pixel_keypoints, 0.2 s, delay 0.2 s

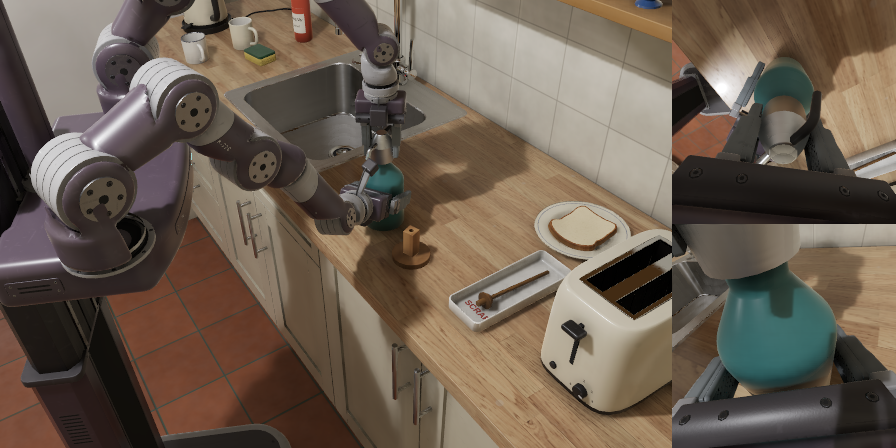R 105 -69 1405, 48 -26 84, 87 27 -41, 92. L 94 -153 1329, 6 78 63, 98 6 -17, 47. Base. Camera 907, -6 -78 -63

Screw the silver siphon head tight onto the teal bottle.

R523470500526442498569460501 L542308500552396489536378510 B500500500
